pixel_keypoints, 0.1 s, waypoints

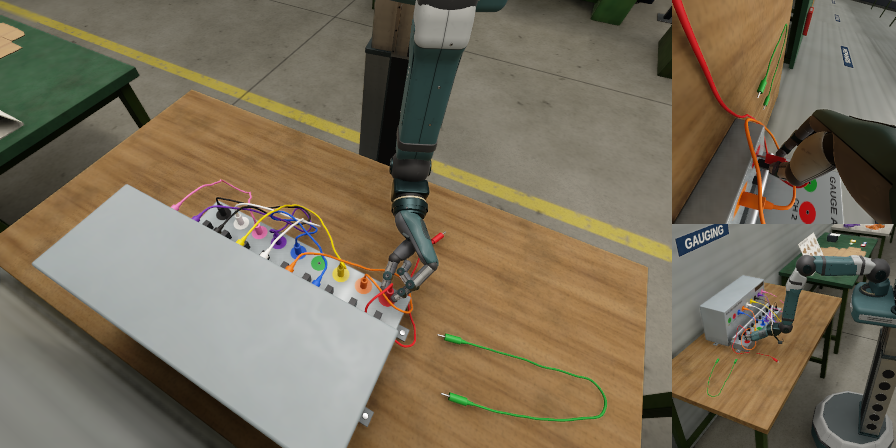R 100 118 575, -60 80 2, 66 51 -55, 2, tips 15 35 124, 16 58 127, 7 44 65. Camera 1447, -1 -55 -83

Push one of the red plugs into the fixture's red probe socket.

R594517507551592505557601510t502515495i503484494m500501498
